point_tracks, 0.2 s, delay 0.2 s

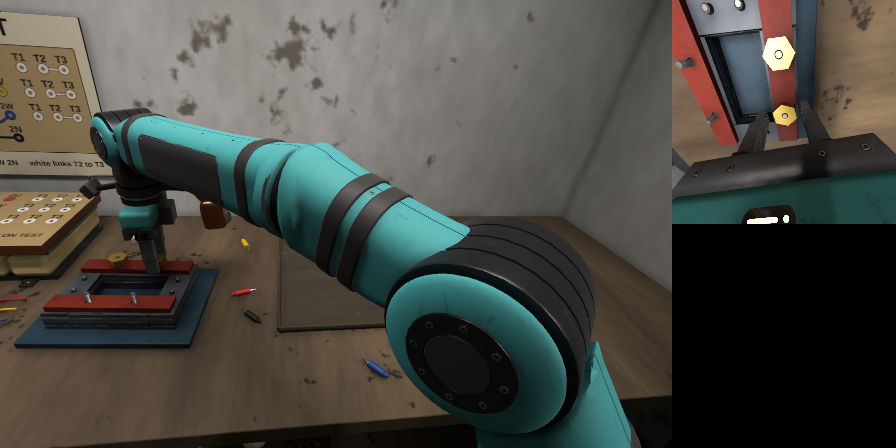R -332 63 646, -7 87 49, -20 -49 85, 44. Camera 465, 7 -87 -48
0: (142.3, 198.2, 0.587)
1: (151.0, 267.4, 0.618)
2: (159.4, 247.6, 0.673)

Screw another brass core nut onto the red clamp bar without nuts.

0: (145.7, 189.9, 0.583)
1: (155.0, 260.0, 0.614)
2: (161.9, 240.7, 0.668)
